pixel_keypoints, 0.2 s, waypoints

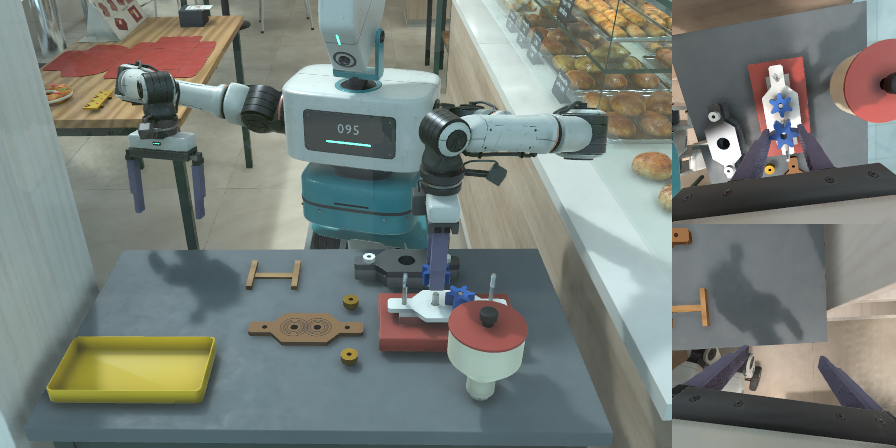R -354 -32 1402, -1 92 40, -97 -10 21, 128. L 169 83 1125, 2 85 52, -4 52 -85, 50. Base. Camera 788, -3 -85 -52

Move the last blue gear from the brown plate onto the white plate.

R328396500 L602495509600599513598570504 B500500500
